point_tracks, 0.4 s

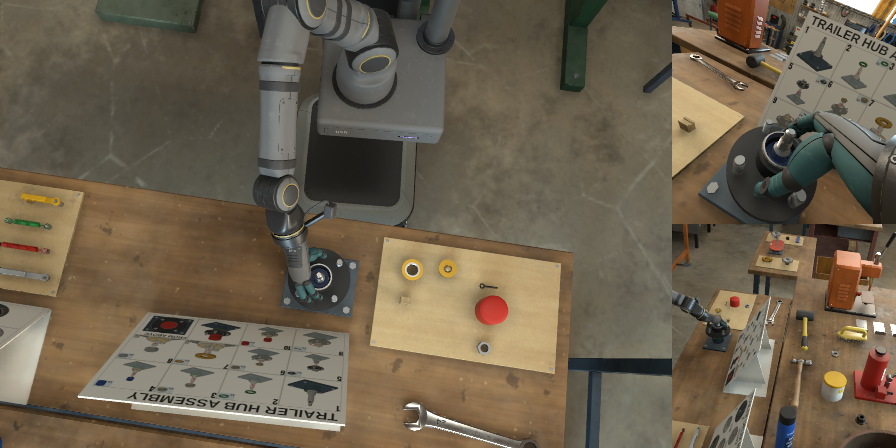R -33 101 1088, 40 28 87, -16 96 -24, 69, tips 13 -2 104, 20 80 106, 5 80 106. Base. Camera 1172, 1 -23 -97
0: (289.2, 260.9, 0.983)
1: (321.9, 252.4, 1.099)
2: (314.2, 297.5, 1.077)
3: (0.013, -0.002, 0.104)
4: (0.020, 0.080, 0.106)
5: (0.005, 0.080, 0.106)
base: (0.000, 0.000, 0.000)

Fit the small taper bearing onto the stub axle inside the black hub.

0: (288.1, 246.2, 0.927)
1: (328.3, 241.6, 1.040)
2: (310.7, 292.9, 1.016)
3: (0.013, -0.010, 0.103)
4: (0.020, 0.087, 0.105)
5: (0.005, 0.089, 0.106)
